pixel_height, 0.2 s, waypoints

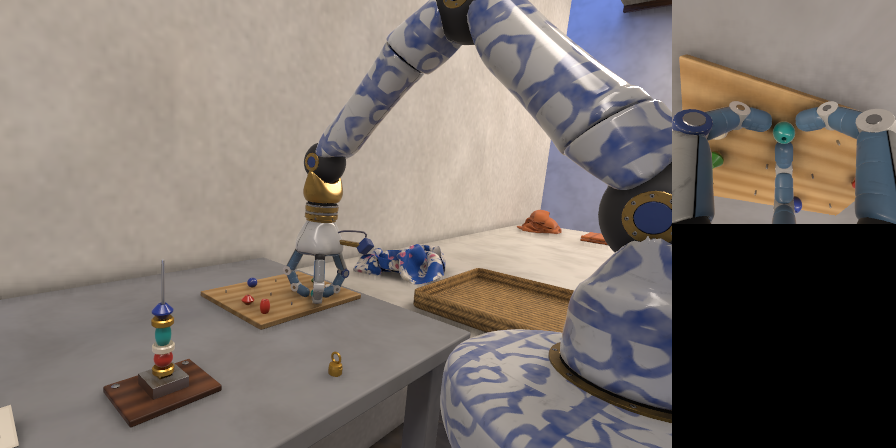R -21 263 725, -1 100 0, -82 -1 -58, 26, tips 0 -21 132, 18 10 132, -19 11 133. Base. Camera 272, 1 16 99, 100 -7 0

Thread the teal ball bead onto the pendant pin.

R315297010499501500487t500508500i494497500m507496500 B500500500
